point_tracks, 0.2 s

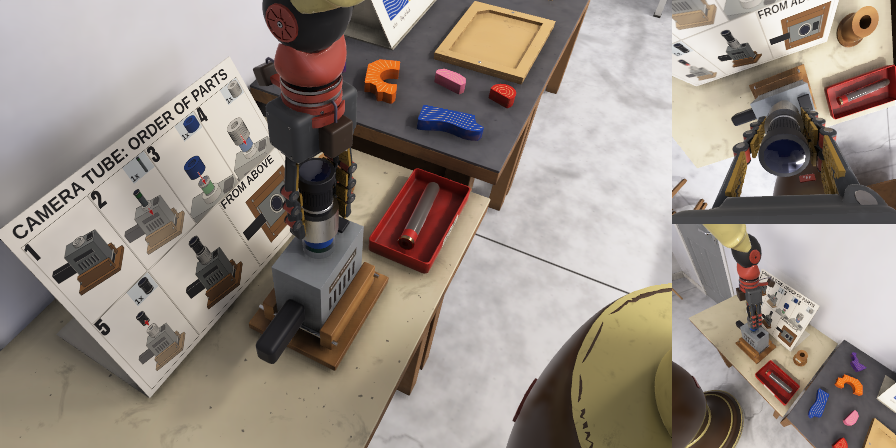R -24 -17 726, 1 66 75, 73 -52 45, 54. Camera 756, 0 -66 -75
0: (312.9, 137.1, 0.636)
1: (294.4, 224.6, 0.710)
2: (337.2, 195.2, 0.743)

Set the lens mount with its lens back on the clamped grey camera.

0: (313.6, 146.6, 0.647)
1: (298.0, 229.9, 0.722)
2: (334.7, 204.4, 0.752)
